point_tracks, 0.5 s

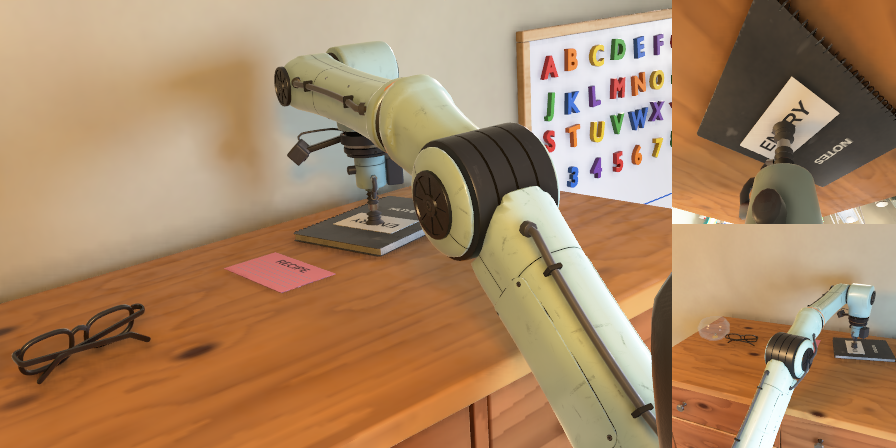R 52 1 1040, 10 96 28, -14 -26 95, 40. Camera 305, -9 -96 -28
0: (366.2, 135.1, 1.006)
1: (378.2, 229.7, 1.011)
2: (369.9, 217.8, 1.068)

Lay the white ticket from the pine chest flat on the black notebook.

0: (370.6, 105.7, 0.973)
1: (378.4, 203.1, 0.994)
2: (369.5, 186.8, 1.048)
